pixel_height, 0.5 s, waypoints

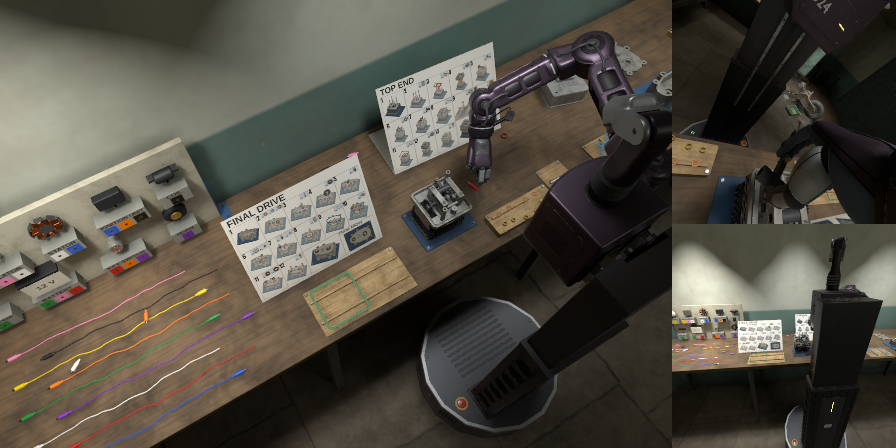R 334 1157 775, 1 100 1, -1 1 -100, 39, tips 13 13 104, 20 62 105, 5 67 105, -9 35 47, -18 35 43. Base. Camera 1407, -5 88 48, 100 5 0

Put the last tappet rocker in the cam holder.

R461184231502454499485t499508499i500498499m499492499r500501499l500500500 B500500500
